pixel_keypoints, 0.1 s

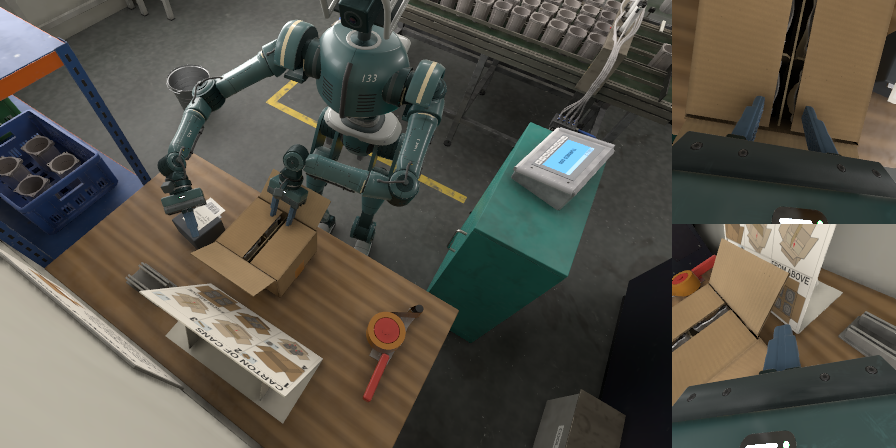R -408 27 1062, 32 95 1, -92 31 -23, 0. L -168 -21 1128, -28 77 57, -83 -49 25, 50. Base. Camera 1099, 4 -52 -85

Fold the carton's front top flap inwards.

R352479507368536505361539505 L453441501436481501454497501 B500500500
